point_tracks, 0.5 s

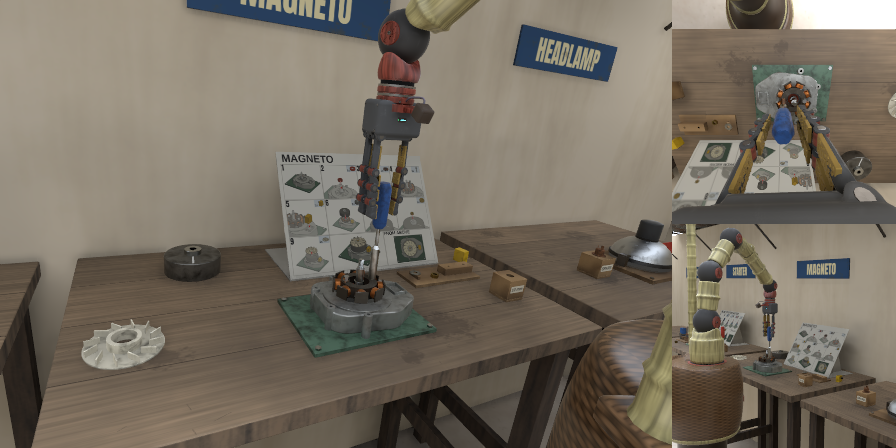R 81 -36 739, -10 95 30, -87 6 -48, 43. Base. Camera 405, 10 -95 -30
0: (389.2, 135.6, 0.703)
1: (394.0, 202.3, 0.754)
2: (365.6, 203.6, 0.724)
base: (0.000, 0.000, 0.000)

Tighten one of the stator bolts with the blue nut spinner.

0: (388.6, 135.5, 0.703)
1: (378.1, 198.6, 0.769)
2: (381.7, 207.5, 0.709)
